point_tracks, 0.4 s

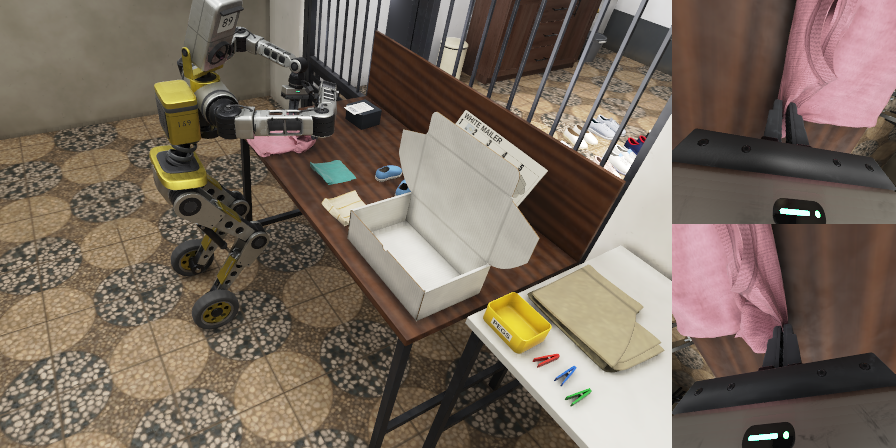R -87 -359 1949, -26 72 64, 84 -16 52, 2. L -188 -478 2078, -16 85 50, -84 15 -52, 7. Base. Camera 1824, 8 -76 -64
0: (320.9, 109.4, 1.873)
1: (311.4, 135.3, 1.944)
2: (316.0, 135.0, 1.955)
10: (295.0, 85.7, 2.018)
11: (289.0, 113.2, 2.071)
12: (294.5, 113.0, 2.085)
base: (0.000, 0.000, 0.000)

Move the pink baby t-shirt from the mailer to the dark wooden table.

0: (326.2, 112.6, 1.896)
1: (316.2, 138.1, 1.966)
2: (320.4, 137.9, 1.977)
10: (300.1, 88.8, 2.041)
11: (293.6, 115.9, 2.093)
12: (299.1, 115.8, 2.107)
